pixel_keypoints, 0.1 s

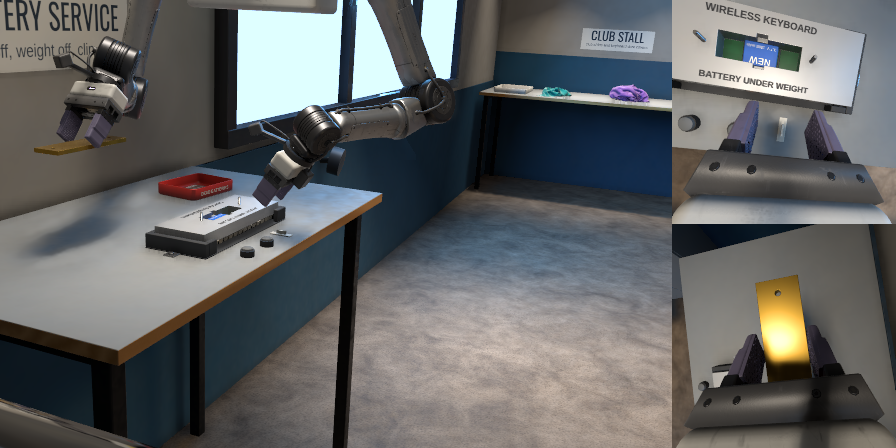R -472 -163 1334, -28 89 -37, -92 -15 35, 54. L -136 -64 1493, -57 70 43, 39 -23 89, 59. Base. Camera 442, 5 -96 -27

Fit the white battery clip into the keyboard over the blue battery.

R271287500259368501232363498 L474401503451459503434471504 B500500500
